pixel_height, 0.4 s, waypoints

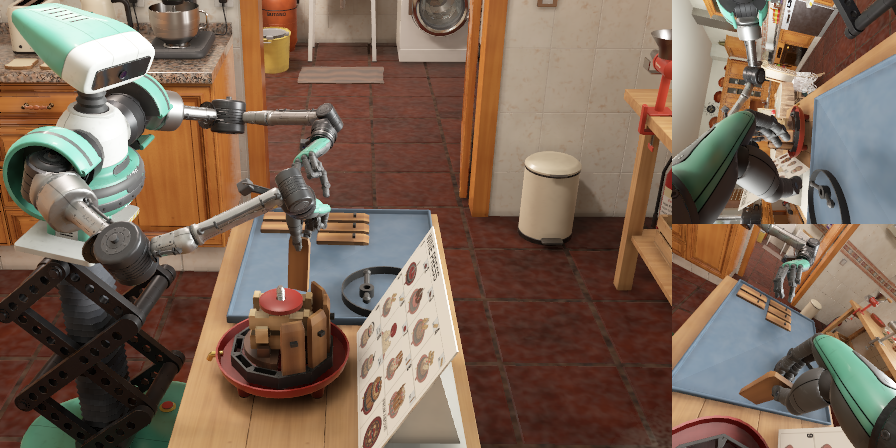R -78 814 1490, -5 99 14, 25 -12 96, 7, tips 15 34 124, 23 56 125, 6 56 126, -10 42 56, -22 42 51. L -55 849 1800, 27 71 -65, 76 26 60, 50, tips 15 -14 124, 24 -80 126, 6 -79 125, -10 -40 65, -21 -39 60. Base. Camera 1030, 0 46 89, 100 0 0

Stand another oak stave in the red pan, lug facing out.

R297263198489510495493t501518494i499489496m500491495r499501500l501499501 L319190161540453529501t500500500i500500500m500500500r500500501l500500500 B500500501
